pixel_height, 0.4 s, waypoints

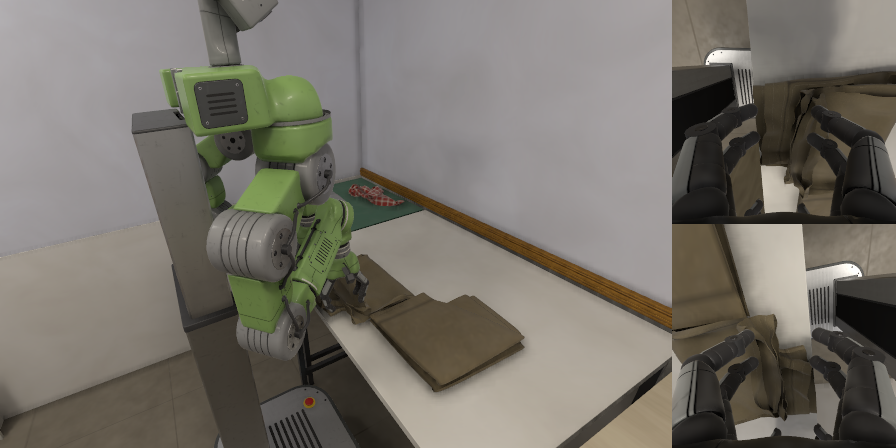R -12 598 753, 5 100 4, -94 6 -33, 64, tips 18 -40 147, 18 39 146, -18 39 146, -18 -40 146. L -97 597 927, 6 100 2, 89 -6 46, 59, tips 18 38 147, 18 -37 147, -18 -37 147, -18 37 147. Base. Camera 684, -3 44 90, 100 6 0

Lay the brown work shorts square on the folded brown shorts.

R354291099501551505502t500499500i500501500m500502500r500498500 L322257100496500502501t500501500i500499500m500499500r500501500 B500500500
